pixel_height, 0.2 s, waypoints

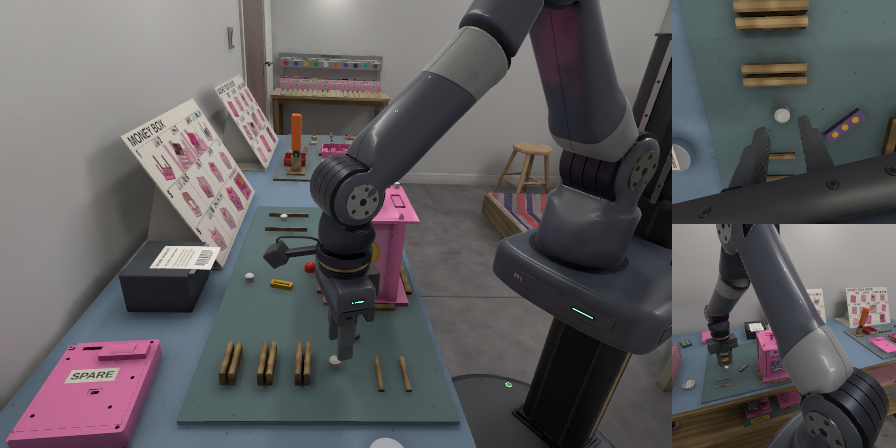R 20 389 433, 1 100 0, -29 0 96, 31. Base. Camera 443, 2 44 90, 100 -4 0

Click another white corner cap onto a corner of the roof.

R335351033500500500500 B500500500
